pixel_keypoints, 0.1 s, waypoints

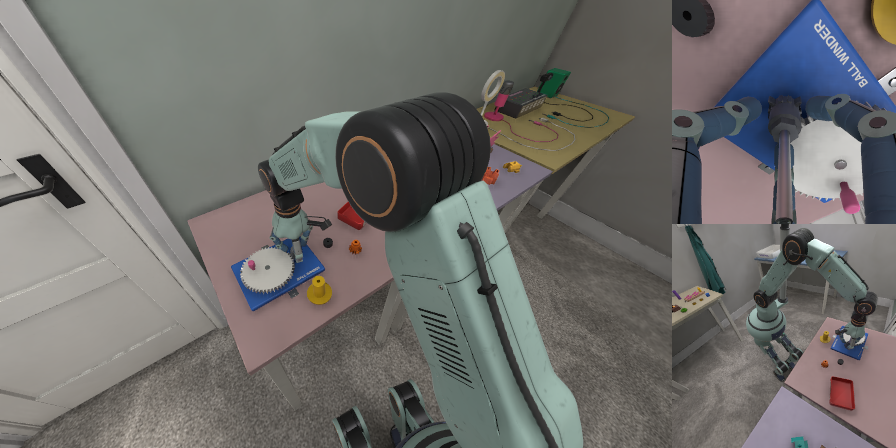R -112 69 711, 0 68 73, -64 56 -52, 42, tips 0 -29 146, 25 14 147, -25 15 147. Base. Head -23 47. Camera 616, 0 -69 -73

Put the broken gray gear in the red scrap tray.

R453490499466527496452544503t500504500i494497499m504497500 B500500500 E502498
